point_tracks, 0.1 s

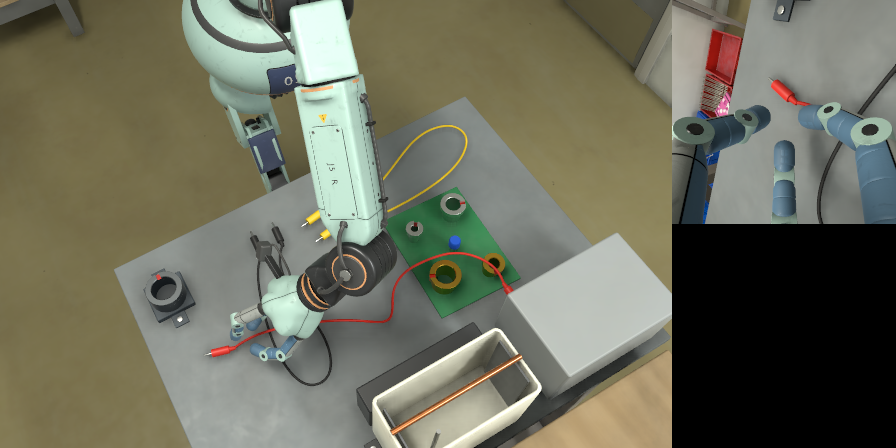R -130 167 1023, -65 48 59, 73 20 65, 26, tips 0 -21 147, 18 11 147, -18 11 147. Base. Camera 1028, -5 -48 -87
0: (298.1, 301.0, 0.953)
1: (236.2, 332.3, 1.008)
2: (261.3, 335.2, 1.039)
3: (0.000, -0.021, 0.147)
4: (0.018, 0.011, 0.147)
5: (-0.018, 0.011, 0.147)
base: (0.000, 0.000, 0.000)

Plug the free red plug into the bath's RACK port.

0: (296.8, 300.4, 0.955)
1: (235.7, 332.9, 1.010)
2: (259.9, 335.3, 1.040)
3: (0.000, -0.019, 0.146)
4: (0.017, 0.010, 0.146)
5: (-0.017, 0.010, 0.146)
